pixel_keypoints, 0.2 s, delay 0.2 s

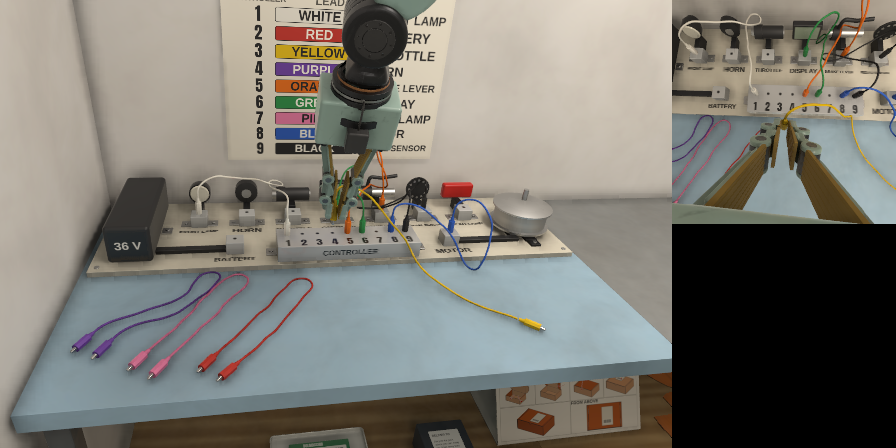R 1 -36 881, -15 67 73, 99 8 13, 11. Base. Camera 1414, 6 -87 -49

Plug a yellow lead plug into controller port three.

R492414570478464582491465582 B500500500
